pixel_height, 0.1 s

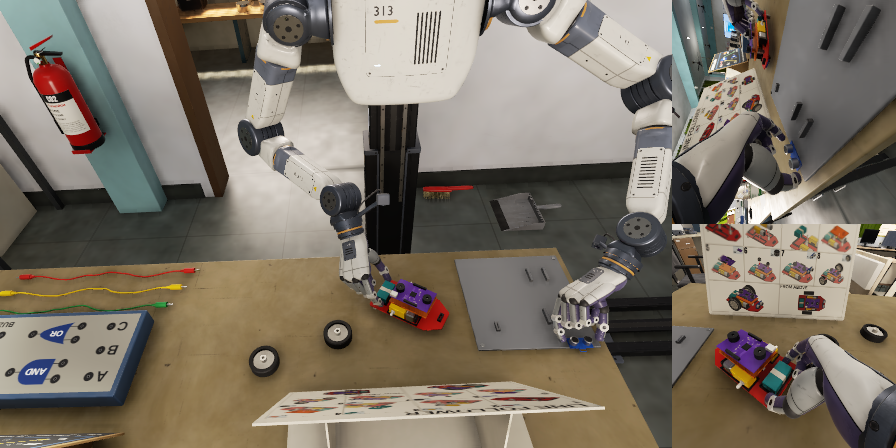R 54 747 551, 51 84 -17, -28 -2 -96, 34, tips 20 14 124, 16 82 125, 6 44 73, -10 40 65, -22 40 58. L 434 750 425, 1 77 -64, 100 0 0, 36, tips 15 -12 125, 15 -82 125, 6 -44 74, -10 -40 66, -22 -39 59. Base. Camera 771, -5 70 72, 100 7 0

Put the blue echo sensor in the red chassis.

R381290015502500501498t495501500i499497500m500500499r500500500l500500500 L579336017500500500501t500500500i500499500m500500500r500500501l500500500 B500500500
